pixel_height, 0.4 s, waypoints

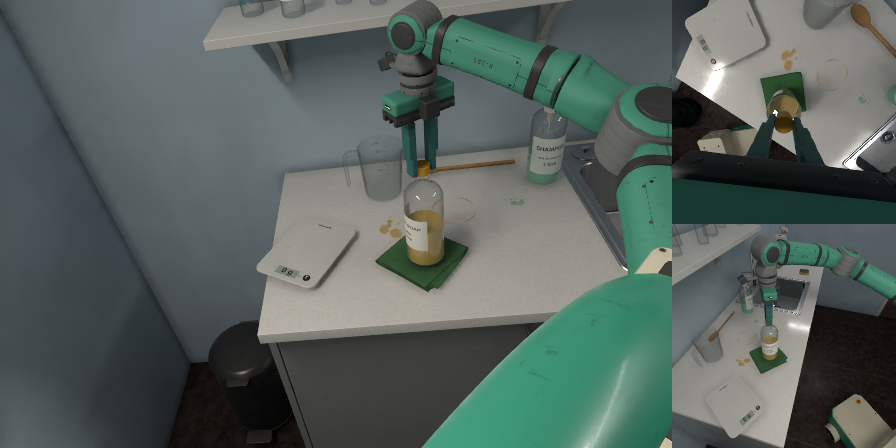R 93 563 856, 0 100 0, 89 0 46, 33. Camera 825, -9 62 78, 99 14 0

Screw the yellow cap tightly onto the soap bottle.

R421167256500500500490
